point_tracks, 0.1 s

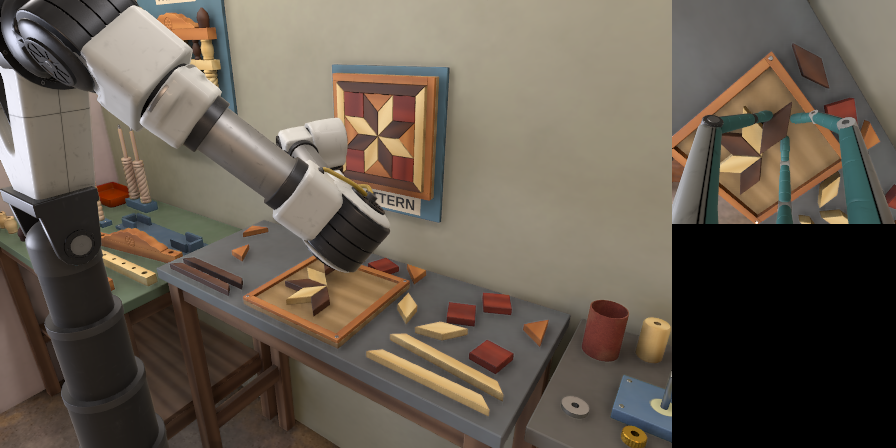R 2 78 1097, 7 87 49, 96 8 -28, 34, tips 0 -26 199, 15 9 197, -22 15 199. Base. Camera 563, -4 -92 -40
0: (332.0, 211.2, 1.038)
1: (324.8, 255.1, 1.104)
2: (346.9, 257.3, 1.089)
3: (0.000, -0.026, 0.199)
4: (0.015, 0.009, 0.197)
5: (-0.022, 0.015, 0.199)
base: (0.000, 0.000, 0.000)

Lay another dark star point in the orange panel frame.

0: (335.3, 215.8, 1.027)
1: (330.5, 260.7, 1.089)
2: (347.1, 261.8, 1.080)
3: (0.000, -0.020, 0.198)
4: (0.015, 0.008, 0.196)
5: (-0.017, 0.005, 0.197)
